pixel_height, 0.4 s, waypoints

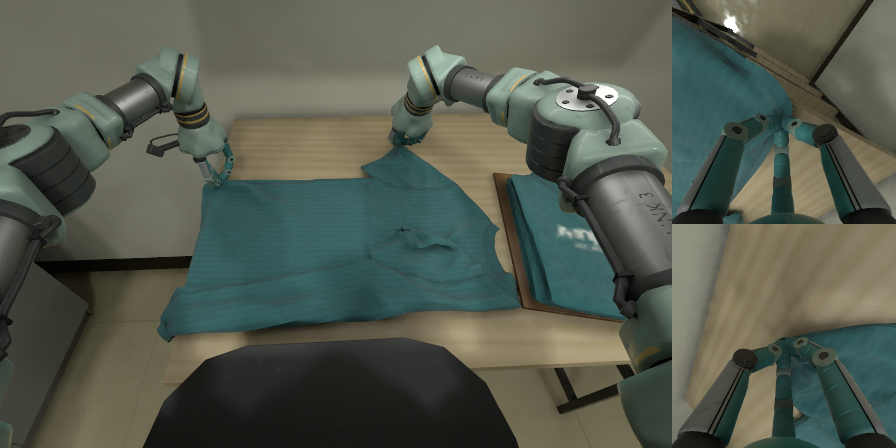R 163 483 675, -3 89 46, 5 46 -89, 0, tips 0 -3 147, 7 3 148, -7 3 148. L -270 499 552, 0 100 4, -89 -2 46, 2, tips 0 5 147, 8 -7 146, -7 -8 147. Base. Head -3 50. Camera 537, 0 77 64, 100 0 0

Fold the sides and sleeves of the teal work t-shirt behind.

R404130088499500500557t500533473i460477458m542476455 L213173056502500500545t500466473i466522465m537525460 B500500500 E501500
